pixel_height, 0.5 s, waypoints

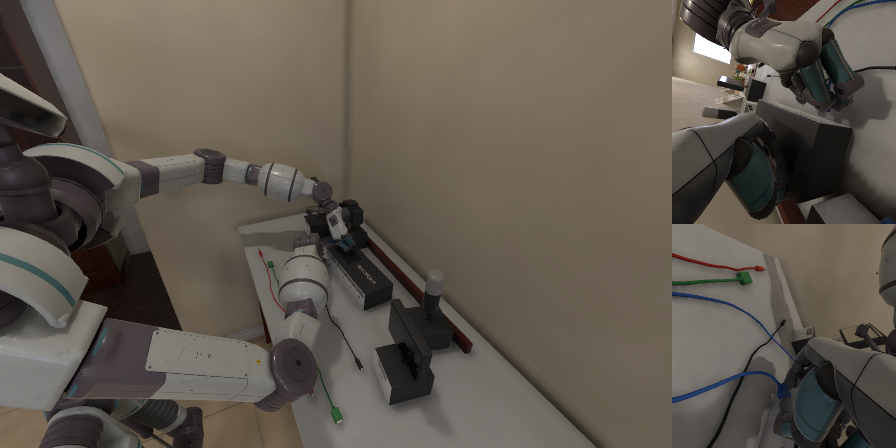R -51 765 987, 51 81 29, -44 -5 90, 7, tips 23 38 133, 27 75 135, 8 56 78. L 63 721 1032, 58 80 14, -12 -9 99, 0, tips 24 -51 131, 29 -65 132, 9 -55 80. Base. Camera 805, 0 51 86, 100 1 0

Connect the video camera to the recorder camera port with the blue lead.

R325260035504500497493t501508497i501492496m500500500 L351246077501500500501t500502500i500499502m500500503
